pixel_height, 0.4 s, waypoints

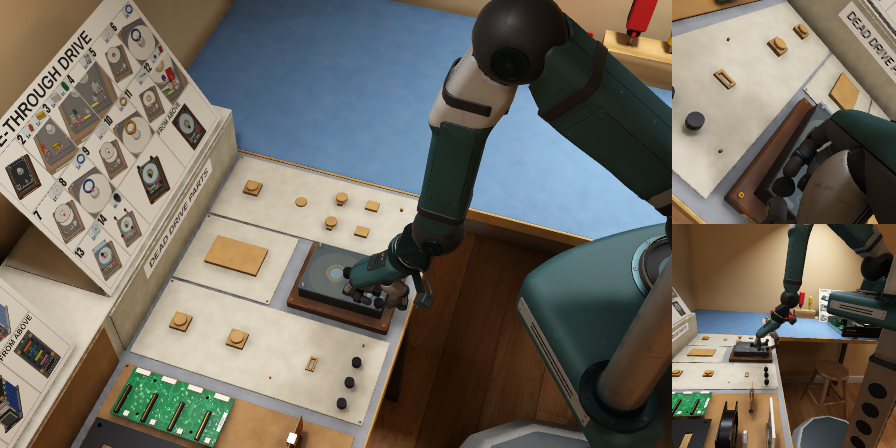R 73 1103 695, 18 98 -3, -94 18 29, 13, tips 17 27 106, 17 66 108, 6 44 74. Base. Camera 1145, 0 79 62, 100 0 0

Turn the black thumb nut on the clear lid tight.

R377302044533437499501t500500500i500500500m500500500 B500500500
